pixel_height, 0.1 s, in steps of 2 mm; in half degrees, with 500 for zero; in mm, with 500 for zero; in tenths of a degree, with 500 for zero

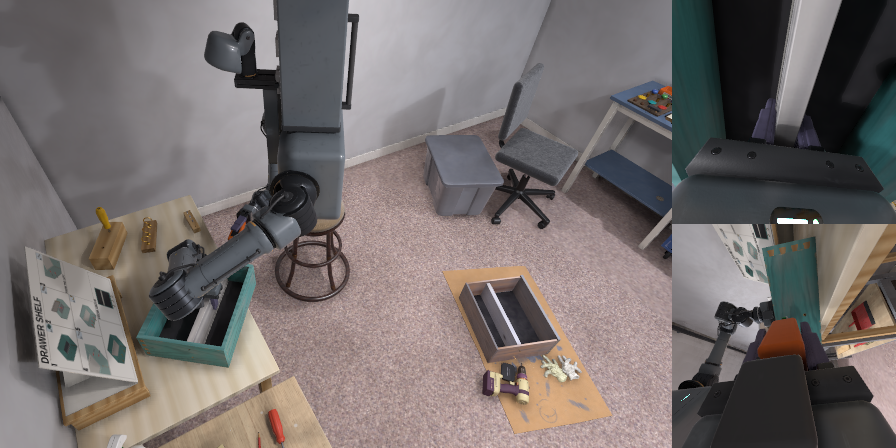R -332 1252 1122, -38 0 -93, -1 100 0, 46. L -371 1275 805, 0 100 -1, -99 0 13, 24. Base. Camera 2222, 4 72 69, 100 -5 0

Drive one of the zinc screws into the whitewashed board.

R234234485500500499490 L210301474501500501476 B500500500
